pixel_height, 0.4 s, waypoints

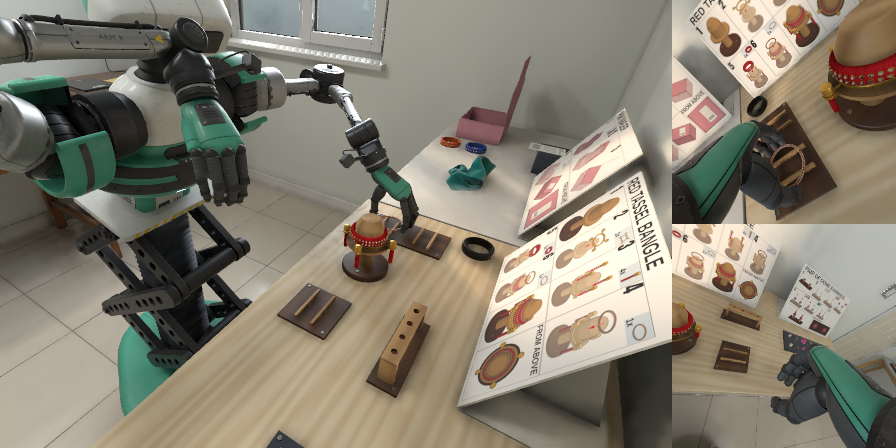R -151 280 511, 0 100 0, 57 0 -82, 23, tips 15 28 125, 21 66 125, 4 66 125, -13 67 122, -28 68 109. L 159 479 757, 0 100 1, -86 -1 52, 63, tips 15 -10 125, 21 -87 126, 4 -88 125, -13 -83 121, -28 -85 109. Base. Camera 503, 3 55 84, 100 -6 0

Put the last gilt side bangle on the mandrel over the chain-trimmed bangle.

R230190224500500500501t500500500i500500500m500500500r500500500l500500500 L389205077500500500485t500492500i499507500m500505500r500501500l500501500
